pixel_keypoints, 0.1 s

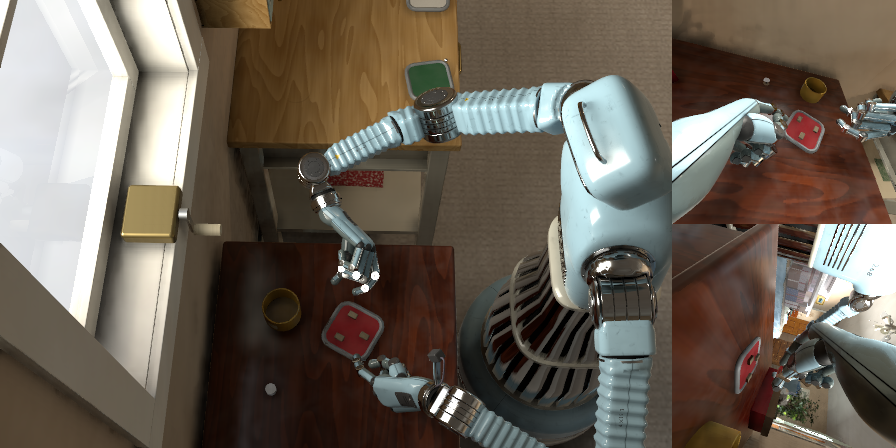R 23 124 1685, -41 91 7, 88 42 -21, 10, tips 17 65 127, 17 113 127, 6 69 82, -9 63 71, -21 60 63. L 114 263 1604, 27 -46 84, 87 -27 -42, 0, tips 34 -119 85, 32 -167 127, 6 -63 69, -9 -58 63, -21 -58 57. Camera 2424, -3 -43 -90

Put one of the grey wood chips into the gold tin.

R534512501505586501515594502t499499501i500500500m500499500r500500500l501500500 L543756502561696502552699502t500500500i500499500m500500500r500500500l501500500
